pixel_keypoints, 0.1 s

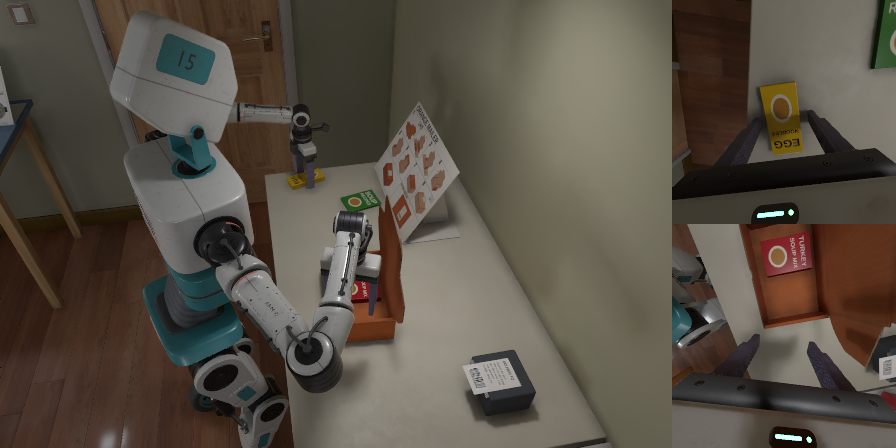R 36 196 1238, 2 74 67, 97 14 -18, 89. L -111 -170 1886, 2 74 67, 44 60 -67, 87. Base. Camera 1156, -2 -74 -67

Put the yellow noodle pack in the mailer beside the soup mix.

R514569500 L467389500473437506465421494 B500500500
